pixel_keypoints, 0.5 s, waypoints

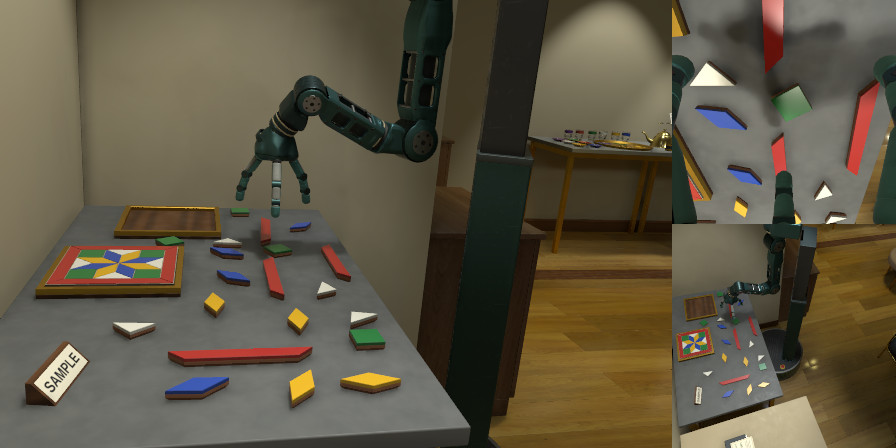R -135 -50 1311, -8 96 27, 92 17 -35, 148, tips 0 -84 153, 73 42 153, -73 42 153. Base. Camera 419, 7 -96 -27

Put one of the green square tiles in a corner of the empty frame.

R440382500404455500472473500 B564500497
